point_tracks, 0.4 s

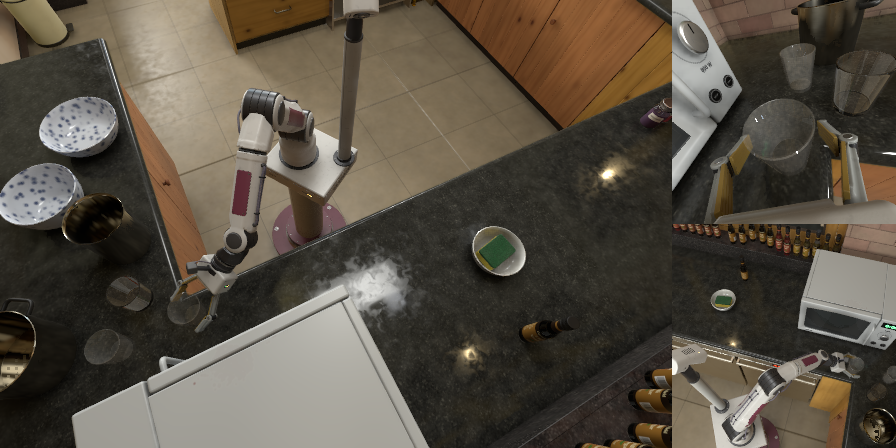R -418 250 968, -60 76 23, -71 -64 29, 108. Camera 2050, 3 -43 -90
0: (209.2, 280.4, 0.941)
1: (200.5, 327.8, 0.949)
2: (174.2, 295.3, 0.987)

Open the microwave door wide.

0: (208.7, 281.2, 0.942)
1: (196.9, 324.7, 0.955)
2: (176.7, 299.8, 0.983)
